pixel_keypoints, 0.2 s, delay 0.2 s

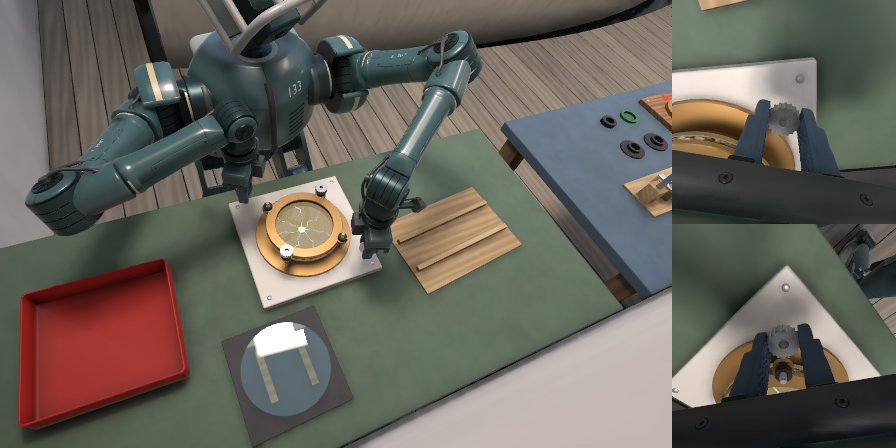R -199 -71 857, -11 53 84, 11 -83 54, 26. L 66 50 848, -11 53 84, 9 85 -53, 27. Base. Camera 1652, 11 -53 -84

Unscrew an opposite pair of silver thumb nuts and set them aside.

R406422558410480555413462548 L536504544526556542525534535 B500500500
